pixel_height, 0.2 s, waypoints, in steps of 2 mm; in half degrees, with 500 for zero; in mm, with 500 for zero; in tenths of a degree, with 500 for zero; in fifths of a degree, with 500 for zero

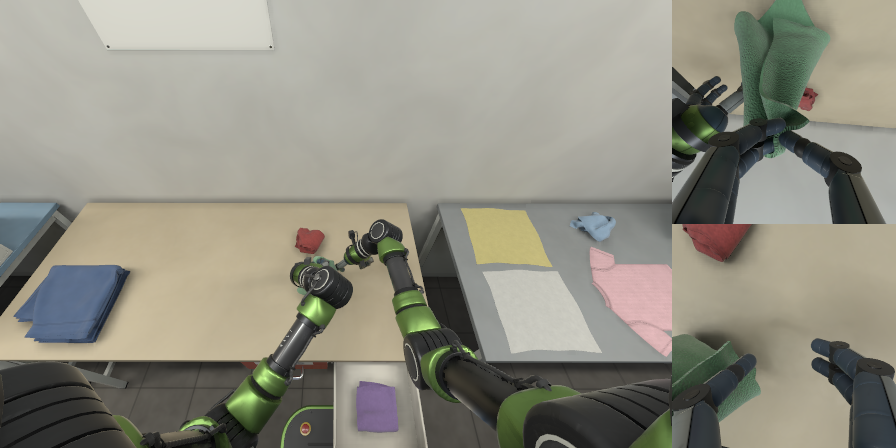R 61 860 490, -7 98 20, 94 0 34, 60, tips 0 -39 145, 12 38 147, -12 38 147. L -66 729 420, 7 74 67, -100 3 7, 0, tips 0 3 140, 12 -7 144, -12 -10 146. Base. Head 0 52. Camera 1761, 0 78 62, 100 0 0

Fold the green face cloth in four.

R346259456489520503501t500500500i500500500m500500500 L313263516500500500500t500483490i500516492m500520490 B500500500 E501500
